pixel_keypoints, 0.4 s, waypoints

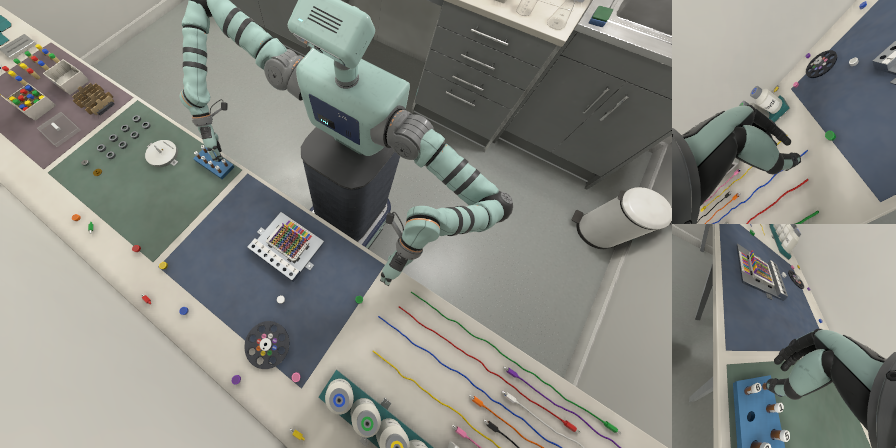R -426 -258 1098, 3 38 92, 13 91 -38, 21, tips 12 23 105, 20 56 106, 5 56 106. L 142 139 828, 2 38 92, 52 -79 32, 7, tips 13 -25 104, 13 -53 106, 6 -37 62. Base. Camera 1012, -2 -38 -92

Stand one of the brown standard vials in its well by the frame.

R368360508382384509382402506t500500500i500500499m500500500 L557555501552565502547581498t500500500i500500500m500500500 B500500500
